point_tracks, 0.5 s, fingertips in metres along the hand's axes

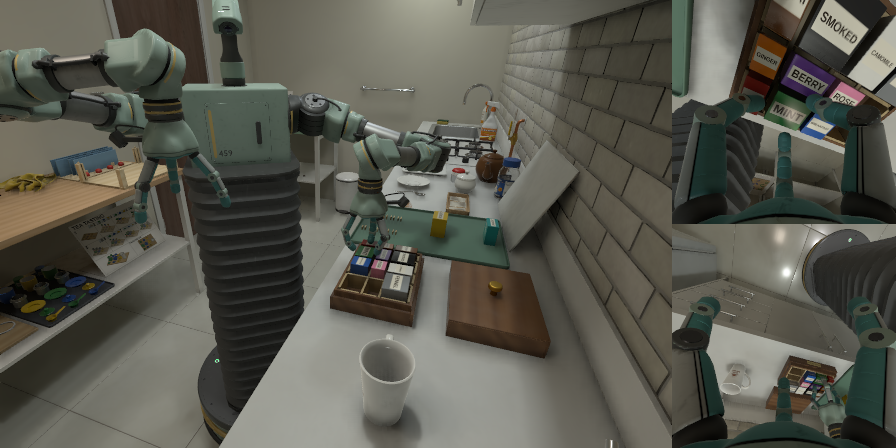R -293 -45 650, -1 90 44, 49 -38 79, 142, tips 0 -82 146, 71 41 146, -71 41 146. L 81 54 892, -1 91 42, 63 33 -70, 55, tips 0 37 146, 29 -16 146, -31 -17 146. Base. Camera 533, 1 -90 -44
0: (168.0, 135.6, 0.597)
1: (140.7, 214.7, 0.586)
2: (213.6, 187.0, 0.713)
3 thumb: (0.000, -0.082, 0.146)
4 index: (0.071, 0.041, 0.146)
5 middle: (-0.071, 0.041, 0.146)
10: (368.3, 200.5, 0.841)
11: (376.2, 249.1, 0.865)
12: (356.3, 238.4, 0.918)
13 thumb: (0.000, 0.037, 0.146)
14 index: (0.029, -0.016, 0.146)
15 middle: (-0.031, -0.017, 0.146)
base: (0.000, 0.000, 0.000)

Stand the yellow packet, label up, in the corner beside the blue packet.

0: (168.2, 135.5, 0.597)
1: (141.1, 214.5, 0.586)
2: (213.6, 186.9, 0.713)
10: (393.2, 186.1, 0.889)
11: (397.0, 233.7, 0.907)
12: (382.4, 222.0, 0.972)
13 thumb: (0.000, 0.038, 0.146)
14 index: (0.032, -0.019, 0.146)
15 middle: (-0.032, -0.018, 0.146)
